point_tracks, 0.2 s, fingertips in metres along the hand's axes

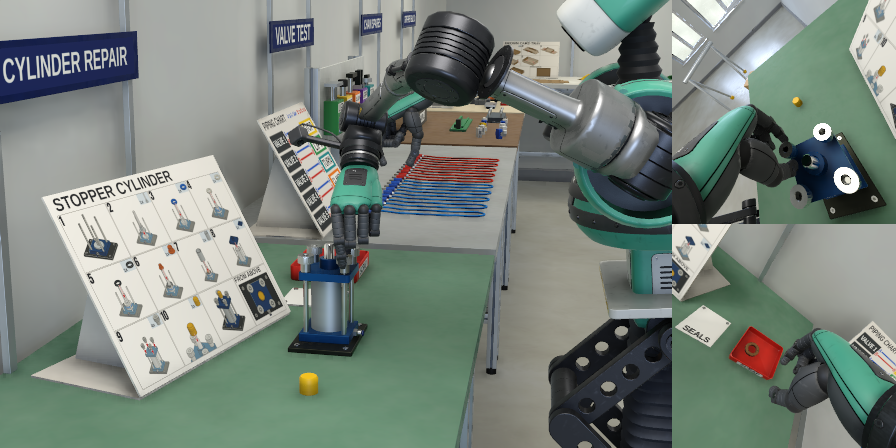R 115 -123 1889, 0 98 22, -98 -5 21, 22, tips 15 22 124, 15 73 126, 7 44 74, -10 40 66, -21 39 59. L 13 48 1510, -1 98 22, 12 -22 97, 16, tips 15 -25 124, 16 -68 126, 7 -43 74, -10 -40 66, -21 -39 59. Base. Camera 525, 0 -98 -22
0: (396.6, 94.9, 1.863)
1: (406.6, 158.7, 1.885)
2: (384.9, 158.0, 1.894)
3 thumb: (0.015, 0.022, 0.124)
4 index: (0.015, 0.073, 0.126)
5 middle: (0.007, 0.044, 0.074)
6 ring: (-0.010, 0.040, 0.066)
7 little: (-0.021, 0.039, 0.059)
10: (344.7, 176.7, 1.484)
11: (344.8, 251.7, 1.528)
12: (342.1, 257.6, 1.493)
13 thumb: (0.015, -0.025, 0.124)
14 index: (0.016, -0.068, 0.126)
15 middle: (0.007, -0.043, 0.074)
16 ring: (-0.010, -0.040, 0.066)
17 little: (-0.021, -0.039, 0.059)
base: (0.000, 0.000, 0.000)

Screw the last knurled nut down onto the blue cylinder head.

0: (396.6, 94.8, 1.863)
1: (406.6, 158.7, 1.884)
2: (384.9, 158.0, 1.893)
3 thumb: (0.015, 0.021, 0.124)
4 index: (0.015, 0.072, 0.126)
5 middle: (0.006, 0.044, 0.074)
6 ring: (-0.010, 0.041, 0.065)
7 little: (-0.021, 0.040, 0.058)
10: (344.9, 177.1, 1.484)
11: (345.6, 252.1, 1.527)
12: (342.8, 258.1, 1.492)
14 index: (0.016, -0.067, 0.125)
15 middle: (0.007, -0.044, 0.075)
16 ring: (-0.010, -0.040, 0.065)
17 little: (-0.022, -0.040, 0.059)
